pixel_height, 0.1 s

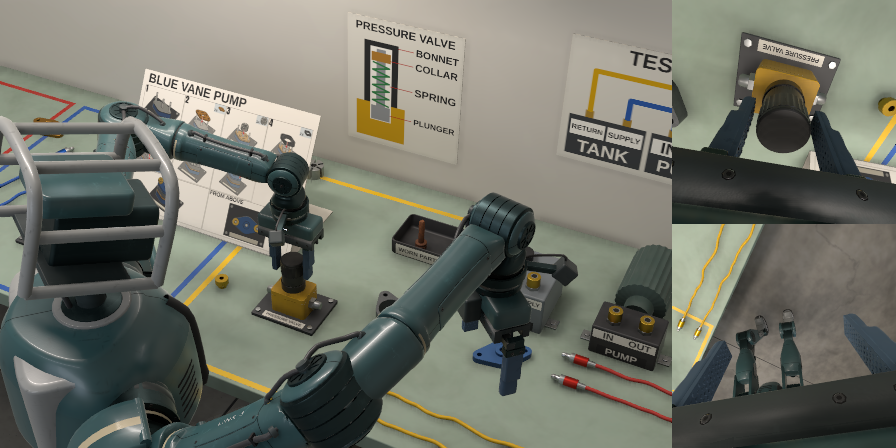R 182 961 966, 0 100 0, 29 0 -96, 110. L -98 1257 1492, 0 100 0, -89 0 45, 54. Base. Camera 1363, -1 61 79, 100 1 0

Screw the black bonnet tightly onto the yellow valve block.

R488352402 L291266106500439500500 B500500500
